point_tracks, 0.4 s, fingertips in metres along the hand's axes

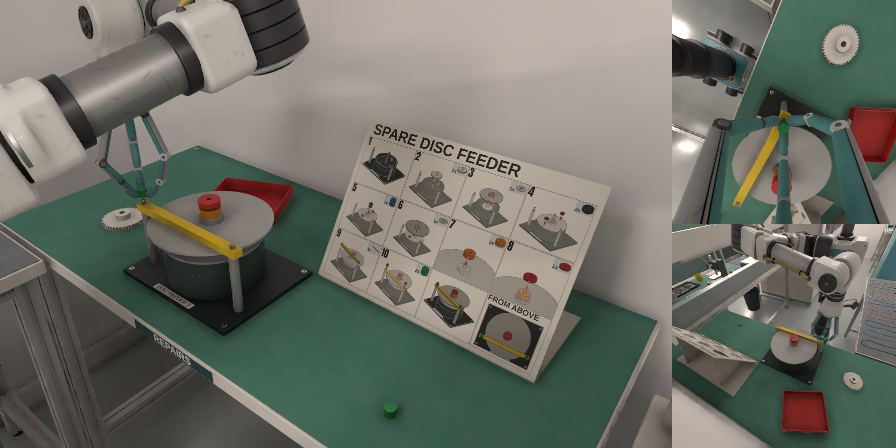R -345 -60 1013, -1 86 51, 66 -38 65, 12, tips 0 -13 198, 9 5 198, -13 7 199. Base. Camera 627, 0 -86 -51
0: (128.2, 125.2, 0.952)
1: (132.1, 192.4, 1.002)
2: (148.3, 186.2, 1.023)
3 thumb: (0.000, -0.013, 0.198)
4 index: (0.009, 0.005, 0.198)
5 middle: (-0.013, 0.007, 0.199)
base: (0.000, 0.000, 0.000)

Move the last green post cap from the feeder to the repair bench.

0: (117.1, 109.8, 0.945)
1: (124.7, 177.2, 1.000)
2: (134.8, 173.5, 1.013)
3 thumb: (0.000, -0.011, 0.198)
4 index: (0.002, 0.004, 0.196)
5 middle: (-0.002, 0.002, 0.195)
